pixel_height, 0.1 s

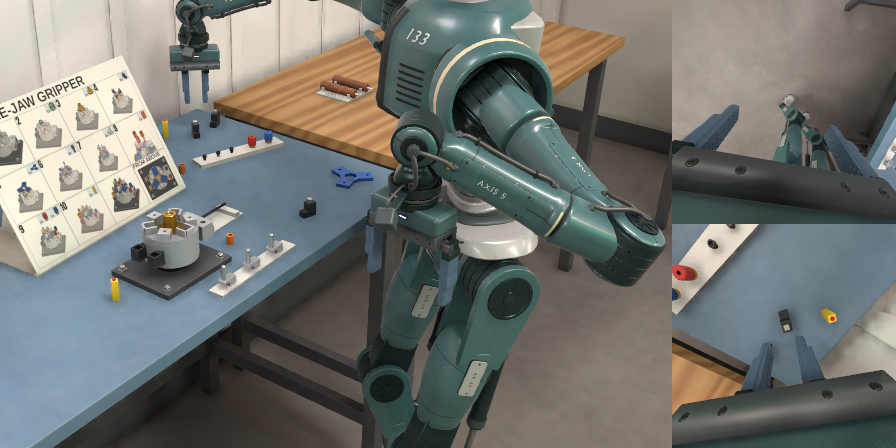R -302 851 2132, 0 100 -1, -98 0 -21, 30. L 118 706 1129, 1 100 1, -75 0 66, 110. Base. Camera 945, 1 48 88, 100 -3 0

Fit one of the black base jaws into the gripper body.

R195099084501499501500 L408278238 B500500500
